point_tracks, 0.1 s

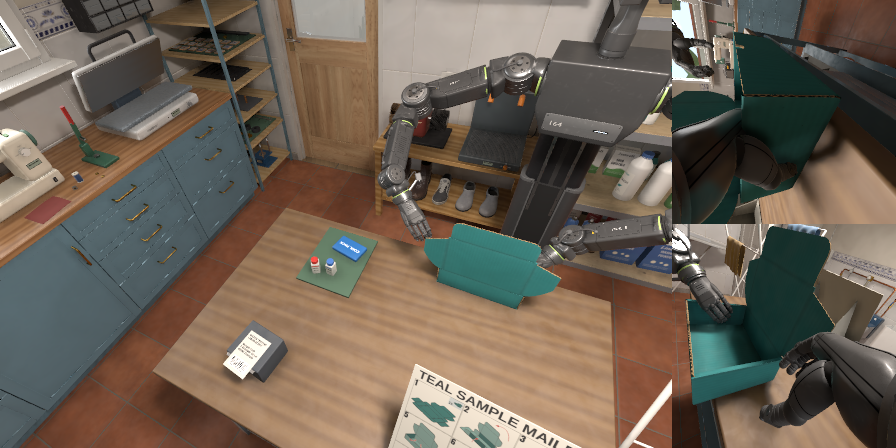R 285 18 1128, 46 66 59, 20 58 -79, 49, tips 13 8 105, 17 70 105, 4 70 105, -11 70 102, -23 72 92. L 575 193 1081, -18 97 17, 91 23 -34, 4, tips 11 -31 103, 18 -46 104, 4 -48 104, -10 -50 101, -23 -48 92. Base. Camera 1832, -9 -69 -71
0: (411.1, 202.9, 1.057)
1: (419.2, 222.5, 1.155)
2: (427.7, 235.1, 1.101)
3: (0.013, 0.008, 0.105)
4: (0.017, 0.070, 0.105)
5: (0.004, 0.070, 0.105)
6: (-0.011, 0.070, 0.102)
7: (-0.023, 0.072, 0.092)
10: (531.3, 248.2, 1.061)
11: (524.9, 286.4, 1.077)
12: (516.4, 284.2, 1.085)
13: (0.011, -0.031, 0.103)
14: (0.018, -0.046, 0.104)
15: (0.004, -0.048, 0.104)
16: (-0.010, -0.050, 0.101)
17: (-0.023, -0.048, 0.092)
base: (0.000, 0.000, 0.000)

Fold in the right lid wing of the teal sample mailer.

0: (397.0, 213.2, 1.040)
1: (416.0, 229.1, 1.126)
2: (419.3, 244.0, 1.075)
3: (0.012, 0.008, 0.105)
4: (0.017, 0.071, 0.106)
5: (0.004, 0.069, 0.106)
10: (530.8, 250.3, 1.068)
11: (523.6, 288.2, 1.083)
12: (516.5, 286.3, 1.090)
13: (0.016, -0.059, 0.089)
14: (0.017, -0.033, 0.098)
15: (0.004, -0.044, 0.102)
16: (-0.010, -0.049, 0.101)
17: (-0.022, -0.046, 0.091)
